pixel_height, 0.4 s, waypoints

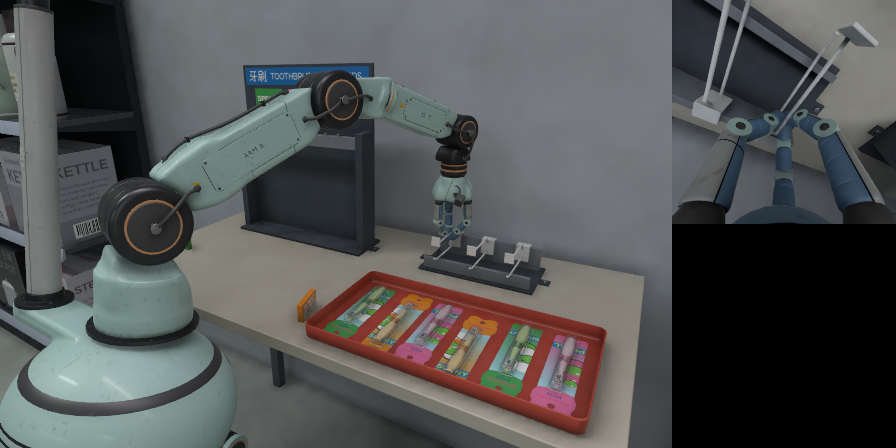R 265 421 1057, 1 100 1, -83 0 55, 0, tips 0 -7 146, 6 3 147, -6 3 147. Base. Camera 493, -1 34 94, 100 3 0

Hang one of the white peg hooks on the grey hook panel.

R445219109500499500500t500508495i488493492m512493492 B500500500
